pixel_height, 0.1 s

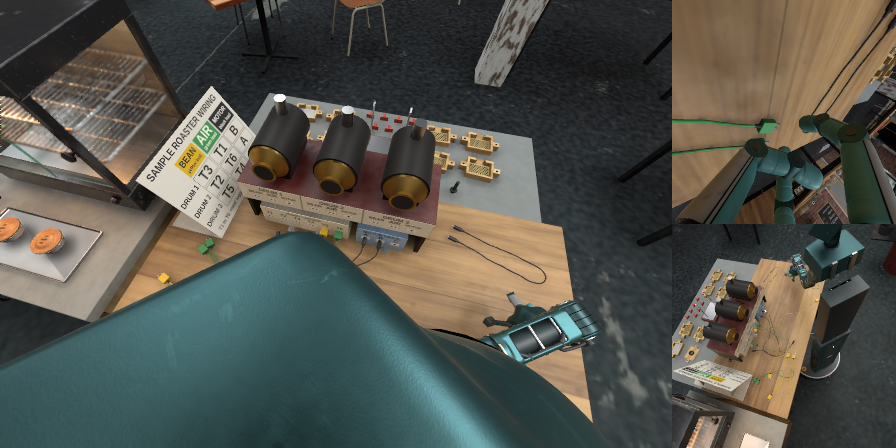R 506 787 173, 36 79 49, 48 -61 63, 42, tips 0 29 107, 25 15 152, -25 14 153. Base. Head 61 60. Camera 852, 0 87 50, 100 0 0

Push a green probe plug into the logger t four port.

R526314058500498499499t500500500i500500500m500500500 B500500500
